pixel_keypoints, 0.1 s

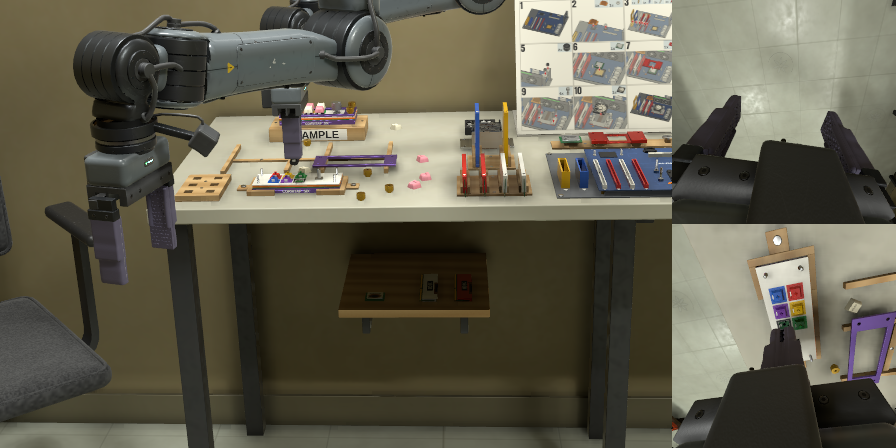R -73 -125 1906, 4 93 35, 10 -36 93, 3. L -214 33 1223, 5 94 35, 37 -34 87, 94. Base. Camera 616, -5 -94 -35

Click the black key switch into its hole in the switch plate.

R457295502461400503462396501 L292387500 B500500500
